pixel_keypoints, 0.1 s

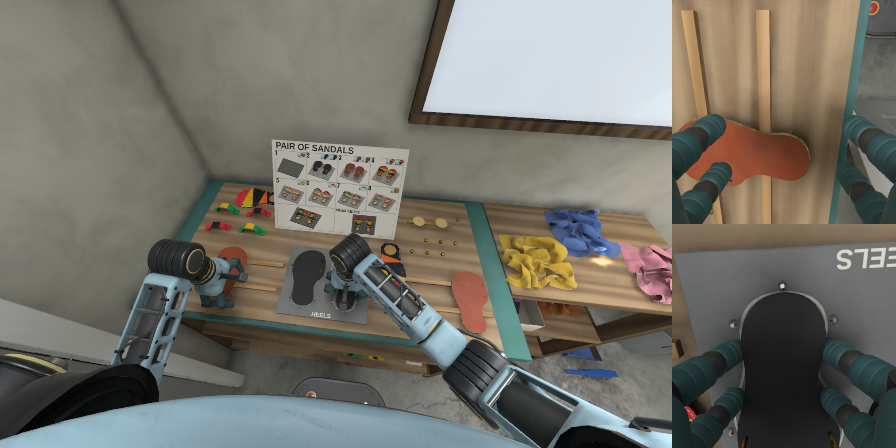R 30 190 692, 0 58 82, -99 -13 9, 46, tips 19 -32 131, 19 30 131, -19 33 131, -19 -35 131. L -281 162 633, 2 45 89, -11 89 -45, 74, tips 19 45 131, 19 -45 131, -19 -45 131, -19 45 131. Base. Head 6 53. Camera 1565, 0 -60 -80

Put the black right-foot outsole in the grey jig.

R511570502518599503500594500t500505499i500490497m500491498r500511498 L370572500386620497398563503t500500500i500500500m500500499r500500500 B500500500
